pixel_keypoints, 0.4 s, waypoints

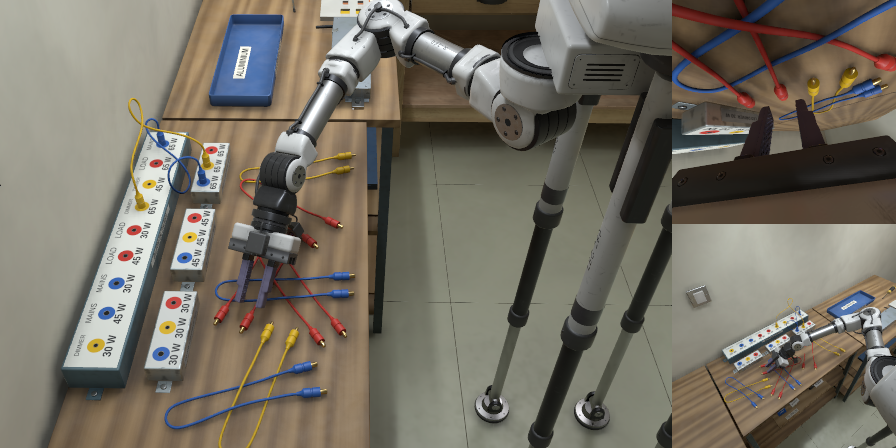R -146 128 1233, -24 97 -3, 94 23 -27, 29. Base. Camera 1804, -1 -73 -69

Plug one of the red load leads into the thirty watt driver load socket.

R430537510400631510426641510
